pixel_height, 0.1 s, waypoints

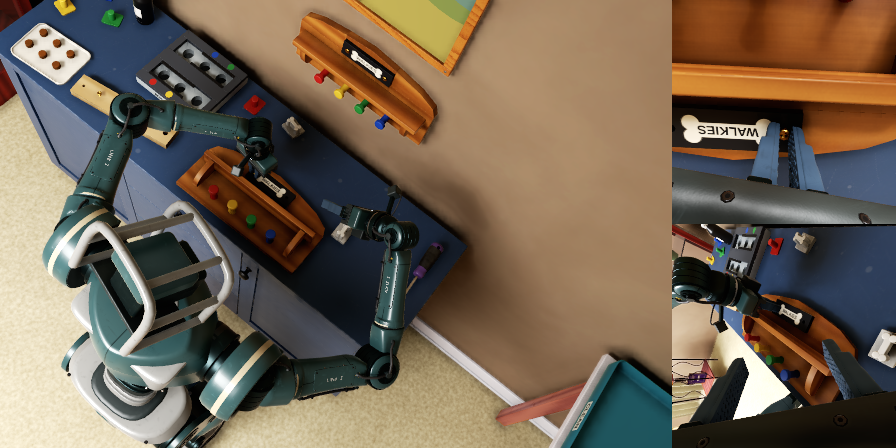R 238 1453 651, -56 62 55, 79 59 13, 75. L 39 1634 823, 1 100 0, -68 0 74, 11. Base. Camera 1671, 14 91 38, 99 -16 0

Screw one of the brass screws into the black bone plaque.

R338206218500500500500 L255170037500502499498 B500501500
